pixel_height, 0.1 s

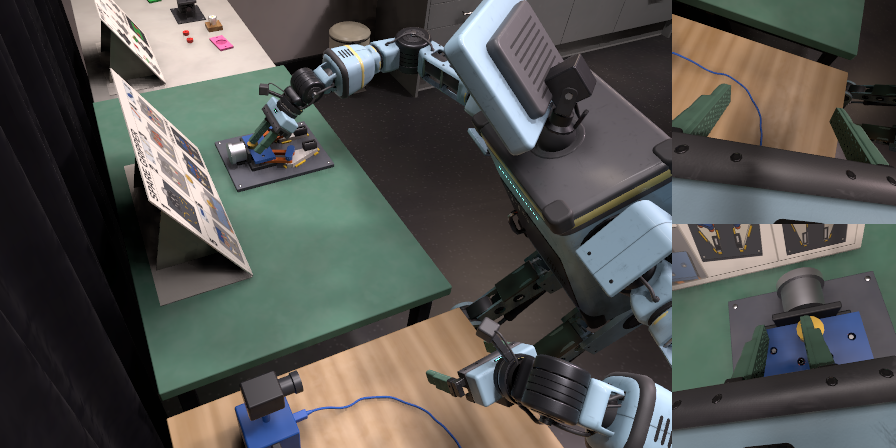R -201 863 1183, -66 70 -26, -41 -4 91, 36. L 220 777 471, -34 71 62, 87 0 48, 110. Base. Camera 938, 1 70 71, 100 -1 0

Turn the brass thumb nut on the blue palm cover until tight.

R253147065499500498499 L461361160500500500500 B500500500
